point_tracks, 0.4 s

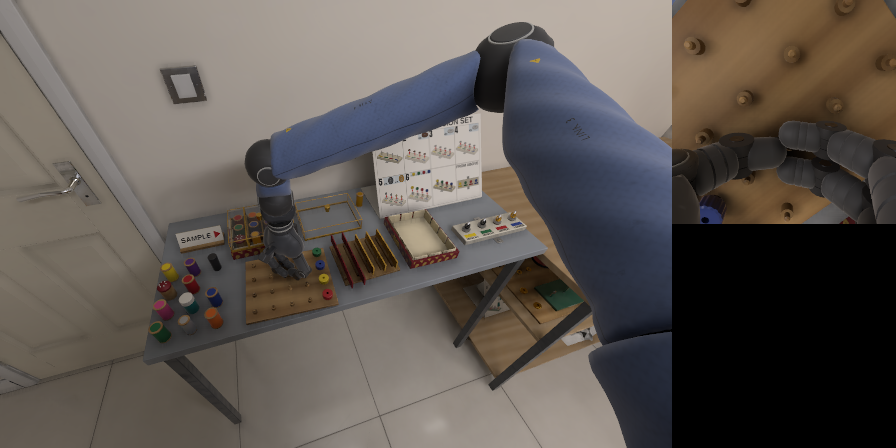R -132 138 784, 0 73 68, -85 -36 39, 0, tips 0 -10 159, 15 6 159, -15 6 159. Base. Head 4 43. Camera 655, 0 -73 -69
0: (283.2, 242.8, 0.702)
1: (291.2, 273.2, 0.780)
2: (285.7, 270.1, 0.788)
3: (0.000, -0.010, 0.159)
4: (0.015, 0.006, 0.159)
5: (-0.015, 0.006, 0.159)
base: (0.000, 0.000, 0.000)
head: (0.073, 0.755)

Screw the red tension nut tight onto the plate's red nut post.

0: (283.0, 242.0, 0.705)
1: (291.0, 272.4, 0.783)
2: (285.5, 269.3, 0.790)
3: (0.000, -0.008, 0.157)
4: (0.015, 0.005, 0.158)
5: (-0.015, 0.005, 0.158)
head: (0.072, 0.754)
